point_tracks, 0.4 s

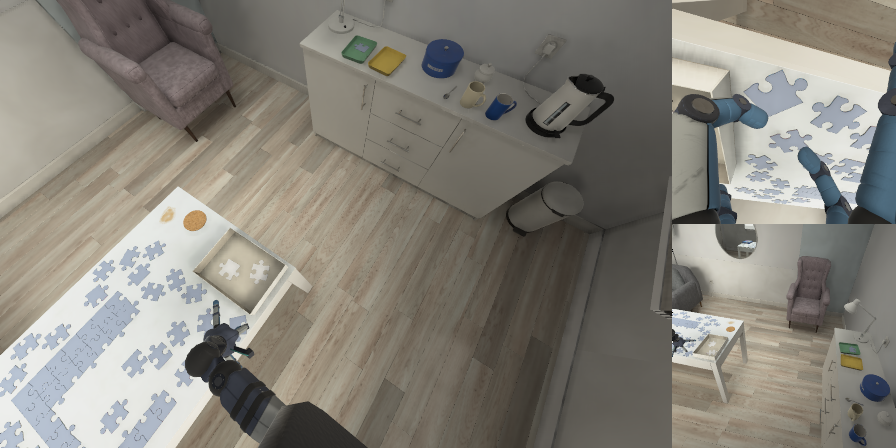R -368 377 767, -22 23 95, -89 36 -29, 48, tips 0 -32 133, 114 0 129, 0 32 132, -114 0 129. Base. Camera 926, 0 -36 -93
0: (217.6, 342.6, 0.653)
1: (237.5, 328.1, 0.777)
2: (217.2, 338.0, 0.757)
3: (0.000, -0.032, 0.133)
4: (0.114, 0.000, 0.129)
5: (0.000, 0.032, 0.132)
6: (-0.114, 0.000, 0.129)
base: (0.000, 0.000, 0.000)

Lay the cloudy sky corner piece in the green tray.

0: (217.2, 339.2, 0.665)
1: (238.3, 326.3, 0.788)
2: (218.6, 336.1, 0.771)
6: (-0.115, 0.000, 0.129)
